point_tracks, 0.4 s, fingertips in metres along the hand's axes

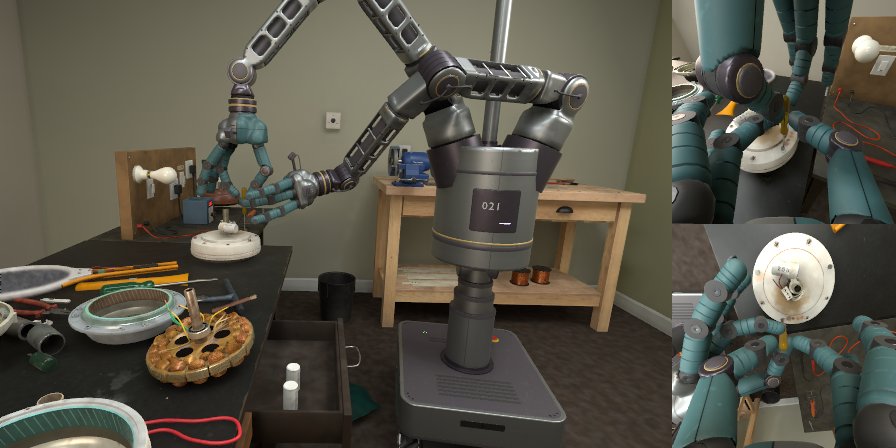R -292 -109 1240, -4 98 21, -99 -7 13, 25, tips 0 -26 230, 37 125 231, 0 27 235, -37 125 232. L -281 -72 1252, -91 26 -33, -39 -20 90, 10, tips 0 21 232, 37 -125 232, 0 -17 234, -37 -124 232. Camera 496, 4 -98 -21
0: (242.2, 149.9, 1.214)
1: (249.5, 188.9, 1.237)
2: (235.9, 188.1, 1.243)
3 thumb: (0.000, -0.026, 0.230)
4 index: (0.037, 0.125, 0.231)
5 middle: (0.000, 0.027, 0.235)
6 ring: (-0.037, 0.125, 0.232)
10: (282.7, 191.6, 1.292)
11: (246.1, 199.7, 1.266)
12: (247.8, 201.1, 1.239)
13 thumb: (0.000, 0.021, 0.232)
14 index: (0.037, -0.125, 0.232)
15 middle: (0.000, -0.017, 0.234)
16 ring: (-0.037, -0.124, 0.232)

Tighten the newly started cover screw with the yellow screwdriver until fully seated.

0: (242.0, 149.5, 1.215)
1: (248.4, 187.7, 1.256)
2: (236.3, 188.5, 1.225)
3 thumb: (0.000, -0.027, 0.231)
4 index: (0.037, 0.156, 0.214)
5 middle: (0.000, 0.025, 0.234)
6 ring: (-0.037, 0.152, 0.216)
10: (282.7, 191.8, 1.292)
11: (246.3, 200.3, 1.261)
12: (247.5, 201.2, 1.243)
13 thumb: (0.000, 0.010, 0.227)
15 middle: (0.000, -0.001, 0.227)
